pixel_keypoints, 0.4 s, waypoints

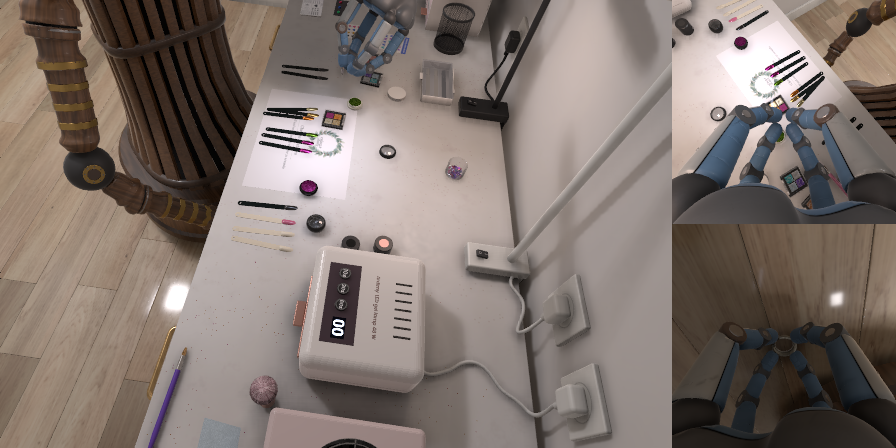R -350 149 1562, -7 54 84, -42 -78 47, 33, tips 0 -26 178, 26 0 178, 0 27 178, -26 0 178. L 34 -338 901, -53 76 38, -83 -37 -42, 15, tips 0 17 179, 17 0 179, 0 -17 179, -17 0 179. Camera 1442, 7 -54 -84

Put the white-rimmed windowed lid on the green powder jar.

R400532494405563496402550492t500505498i491500496m500492496r508501496 L547180500507253499523268501t500499500i500500500m500500500r500500500
